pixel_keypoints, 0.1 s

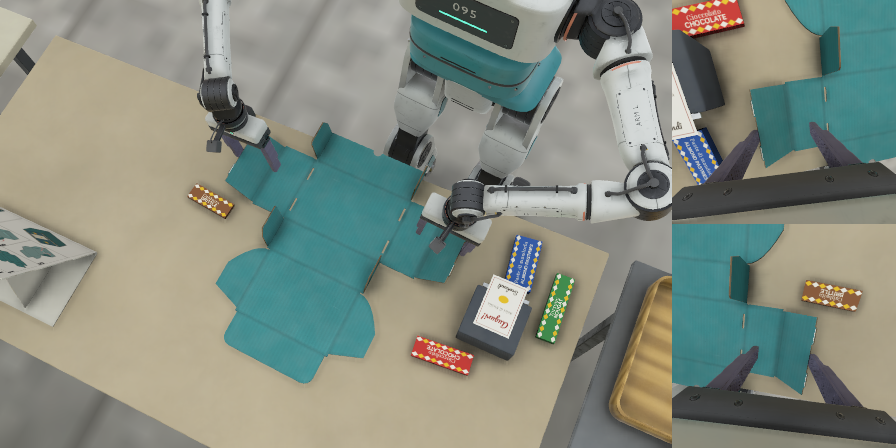R -183 -153 1594, 18 40 90, -87 -36 34, 93. L 230 32 1495, -3 29 96, -89 -45 10, 93. Base. Camera 2275, -7 -35 -94

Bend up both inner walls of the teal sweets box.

R410360486450412481412393487 L608485490570489487613524495 B500500500
